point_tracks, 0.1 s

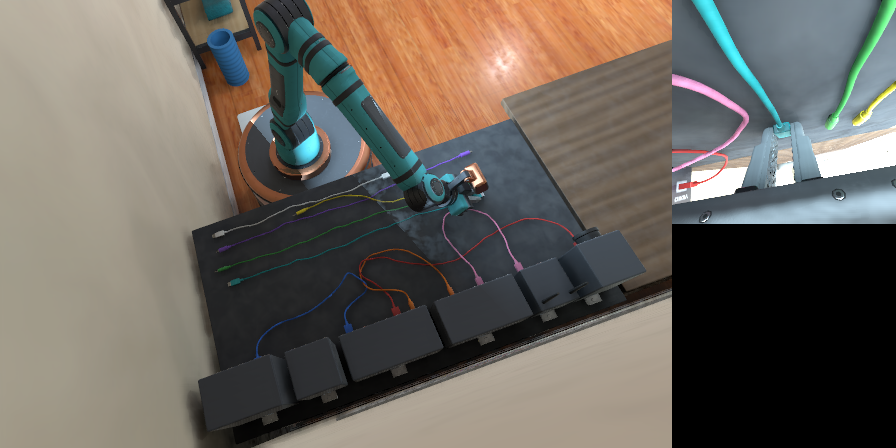R 404 -82 1205, 79 -1 61, -31 -86 39, 15. Camera 1133, -11 -38 -92
0: (447.5, 193.3, 1.131)
1: (475.6, 200.0, 1.198)
2: (470.3, 190.0, 1.212)

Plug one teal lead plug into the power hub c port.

0: (447.9, 192.6, 1.127)
1: (475.0, 197.1, 1.197)
2: (471.9, 191.4, 1.205)
